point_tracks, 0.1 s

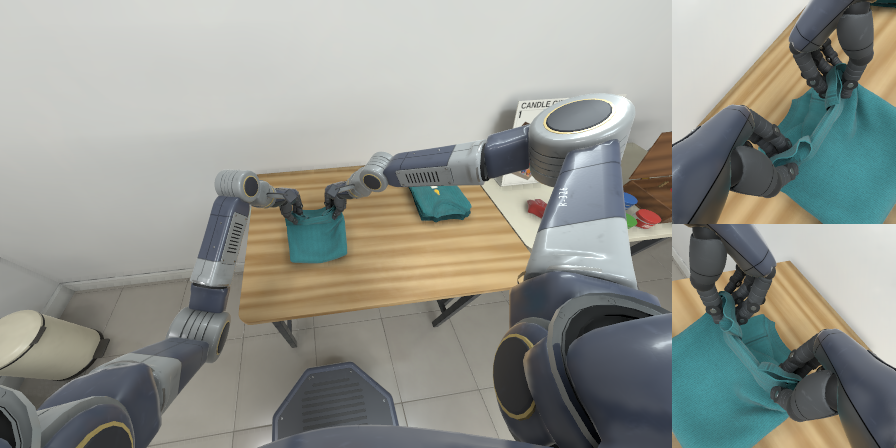R -7 -29 705, -11 72 68, -58 -61 54, 0, tips 16 41 123, 21 56 126, 3 55 126, -13 49 121, -27 50 109. L -122 -15 695, 14 69 71, -34 71 -62, 1, tips 17 -40 124, 23 -57 126, 4 -56 125, -12 -51 122, -28 -52 109. Base. Head -8 52. Camera 1438, 0 -61 -79
0: (337.3, 180.2, 0.624)
1: (334.5, 215.5, 0.700)
2: (330.7, 211.7, 0.711)
3: (0.016, 0.041, 0.123)
4: (0.021, 0.056, 0.126)
5: (0.003, 0.055, 0.126)
6: (-0.013, 0.049, 0.121)
7: (-0.027, 0.050, 0.109)
10: (282.3, 185.8, 0.610)
11: (292.9, 220.4, 0.688)
12: (296.1, 215.6, 0.701)
13: (0.017, -0.040, 0.124)
14: (0.023, -0.057, 0.126)
15: (0.004, -0.056, 0.125)
16: (-0.012, -0.051, 0.122)
17: (-0.028, -0.052, 0.109)
base: (0.000, 0.000, 0.000)
head: (-0.137, 0.908)

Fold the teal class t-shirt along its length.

0: (335.9, 179.7, 0.645)
1: (334.1, 215.1, 0.717)
2: (330.3, 211.6, 0.728)
3: (0.017, 0.058, 0.116)
4: (0.020, 0.042, 0.121)
5: (0.004, 0.048, 0.123)
10: (284.2, 184.9, 0.631)
11: (293.7, 219.6, 0.706)
12: (296.7, 215.3, 0.719)
13: (0.019, -0.067, 0.111)
14: (0.020, -0.039, 0.118)
15: (0.004, -0.048, 0.121)
16: (-0.012, -0.050, 0.122)
17: (-0.028, -0.051, 0.109)
